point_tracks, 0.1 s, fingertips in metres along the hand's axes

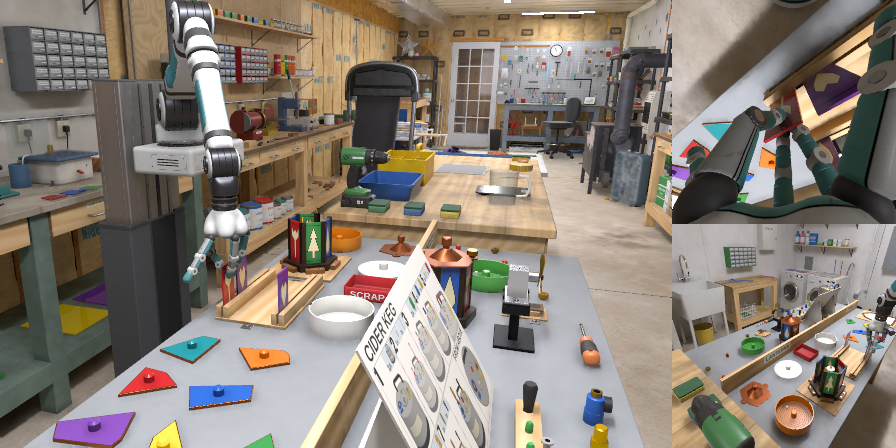R -255 108 1296, 0 97 26, 95 8 -30, 3, tips 0 -10 147, 112 -36 129, 6 7 151, -7 7 150, -113 -37 129. Base. Camera 554, 1 -97 -26
0: (224.5, 219.5, 1.265)
1: (222.6, 268.2, 1.300)
2: (231.5, 269.2, 1.293)
3 thumb: (0.000, -0.010, 0.147)
4 index: (0.112, -0.036, 0.129)
5 middle: (0.006, 0.007, 0.151)
6 ring: (-0.007, 0.007, 0.150)
7 little: (-0.113, -0.037, 0.129)
base: (0.000, 0.000, 0.000)

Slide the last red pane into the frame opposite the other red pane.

0: (224.4, 219.2, 1.265)
1: (223.2, 268.0, 1.299)
2: (230.8, 268.9, 1.293)
3 thumb: (0.000, 0.002, 0.140)
4 index: (0.107, -0.035, 0.134)
5 middle: (-0.003, -0.004, 0.140)
6 ring: (0.001, -0.002, 0.140)
7 little: (-0.107, -0.035, 0.134)
